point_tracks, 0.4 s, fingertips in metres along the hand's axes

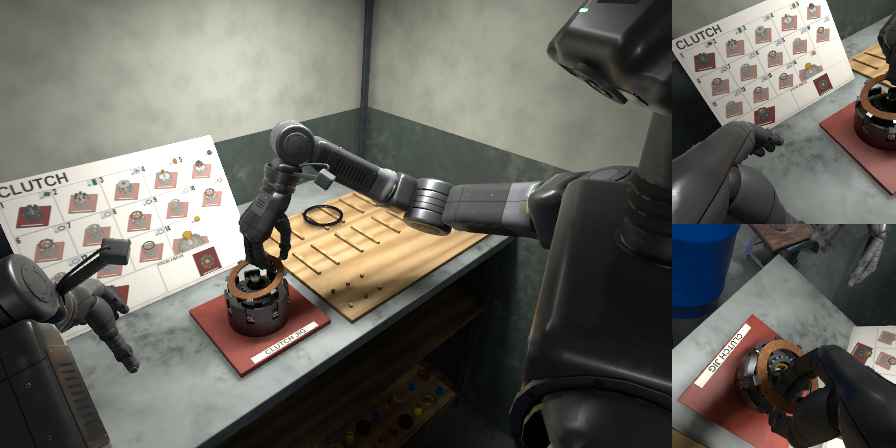R -112 66 792, 15 75 65, -73 53 -44, 16, tips 15 32 124, 23 63 125, 6 63 125, -10 43 55, -22 42 51. L -298 156 591, 28 71 64, 52 45 -73, 96, tips 15 12 123, 21 -106 124, 4 -106 125, -13 -107 122, -28 -104 102. Base. Camera 1349, 2 -85 -52
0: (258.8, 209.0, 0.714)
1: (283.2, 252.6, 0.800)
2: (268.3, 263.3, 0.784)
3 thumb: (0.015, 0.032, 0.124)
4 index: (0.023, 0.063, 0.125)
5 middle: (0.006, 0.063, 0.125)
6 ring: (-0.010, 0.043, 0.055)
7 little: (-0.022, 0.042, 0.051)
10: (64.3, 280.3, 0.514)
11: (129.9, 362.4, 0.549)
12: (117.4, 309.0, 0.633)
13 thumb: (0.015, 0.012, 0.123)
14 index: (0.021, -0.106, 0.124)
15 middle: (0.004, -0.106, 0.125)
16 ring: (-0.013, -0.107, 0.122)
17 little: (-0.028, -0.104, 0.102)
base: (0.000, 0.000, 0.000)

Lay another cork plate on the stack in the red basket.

0: (260.5, 211.7, 0.717)
1: (280.6, 257.1, 0.800)
2: (272.0, 263.2, 0.790)
3 thumb: (0.016, 0.045, 0.120)
4 index: (0.023, 0.058, 0.124)
5 middle: (0.006, 0.055, 0.122)
6 ring: (-0.010, 0.043, 0.056)
7 little: (-0.021, 0.041, 0.052)
10: (64.4, 280.2, 0.514)
11: (129.9, 362.3, 0.549)
12: (117.5, 308.9, 0.633)
